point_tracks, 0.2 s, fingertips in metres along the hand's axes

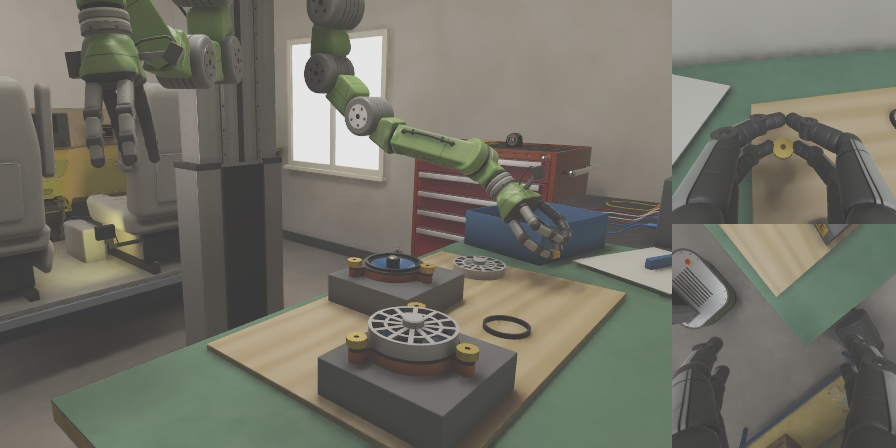R -273 -91 655, 12 98 15, 17 13 -98, 126, tips 18 -74 147, 18 74 147, -18 74 147, -18 -74 147. L 428 40 962, 49 71 -50, -80 14 -59, 0, tips 18 9 143, 18 -6 143, -18 -18 146, -18 17 146. Base. Camera 351, 1 -97 -23
0: (111.0, 60.1, 0.637)
1: (139.8, 154.5, 0.726)
2: (112.7, 153.5, 0.583)
3 thumb: (0.018, -0.074, 0.147)
4 index: (0.018, 0.074, 0.147)
5 middle: (-0.018, 0.074, 0.147)
6 ring: (-0.018, -0.074, 0.147)
10: (514.9, 200.5, 1.022)
11: (553.7, 244.4, 0.956)
12: (559.3, 242.7, 0.968)
13 thumb: (0.018, 0.009, 0.143)
14 index: (0.018, -0.006, 0.143)
15 middle: (-0.018, -0.018, 0.146)
16 ring: (-0.018, 0.017, 0.146)
base: (0.000, 0.000, 0.000)

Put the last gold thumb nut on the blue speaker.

10: (495.4, 186.3, 1.015)
11: (531.2, 229.8, 0.947)
12: (537.6, 228.4, 0.958)
13 thumb: (0.018, 0.008, 0.143)
14 index: (0.018, -0.004, 0.142)
15 middle: (-0.018, -0.005, 0.141)
16 ring: (-0.018, 0.004, 0.142)
